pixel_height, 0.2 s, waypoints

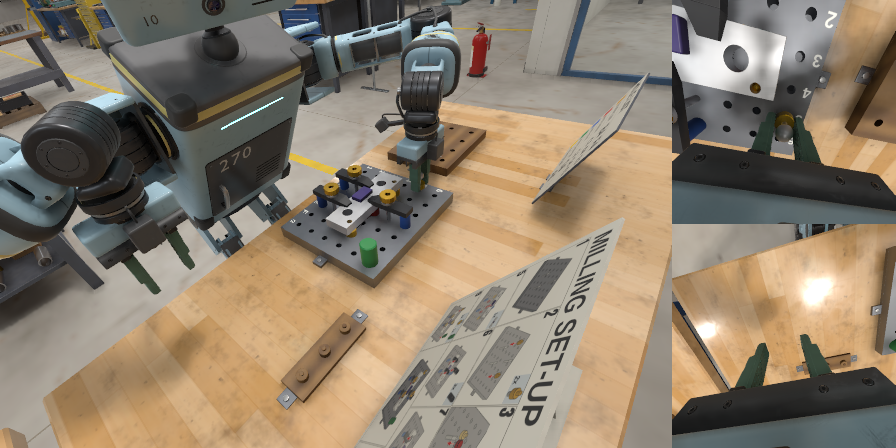R -294 335 320, 0 100 0, 67 0 74, 45. L 124 457 637, 0 100 1, 66 -1 75, 25. Base. Camera 508, -10 65 75, 99 15 0

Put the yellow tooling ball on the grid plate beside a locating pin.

R168271173 L419185041500500500489
